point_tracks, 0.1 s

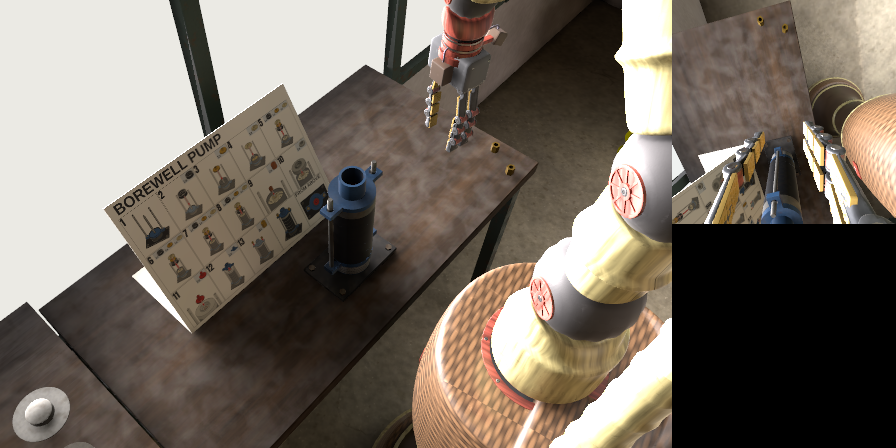R 199 -176 1098, 0 60 80, 59 64 -48, 57. Base. Camera 1060, -1 -59 -81
0: (454.7, 73.9, 1.002)
1: (430.0, 114.8, 1.117)
2: (458.7, 138.7, 1.080)
base: (0.000, 0.000, 0.000)

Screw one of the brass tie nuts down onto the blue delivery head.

0: (471.6, 81.7, 1.045)
1: (446.5, 120.1, 1.160)
2: (475.0, 143.0, 1.124)
